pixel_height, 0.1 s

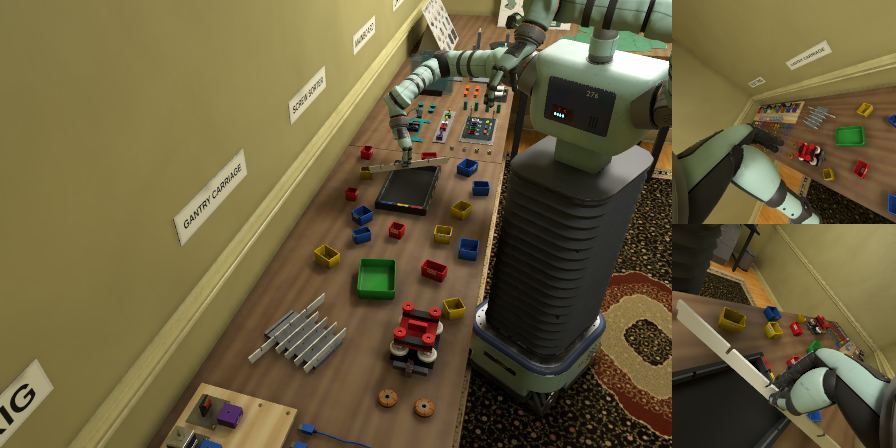R 187 855 1482, 0 100 0, 9 0 -100, 0, tips 13 34 105, 21 44 106, 5 46 105. L 348 471 1104, 1 100 0, 75 0 66, 81, tips 13 10 103, 18 -89 104, 3 -90 105. Base. Camera 985, -3 59 81, 100 4 0

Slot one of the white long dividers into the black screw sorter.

R408164118500465500500t502511496i498493498m500495498 L501093514
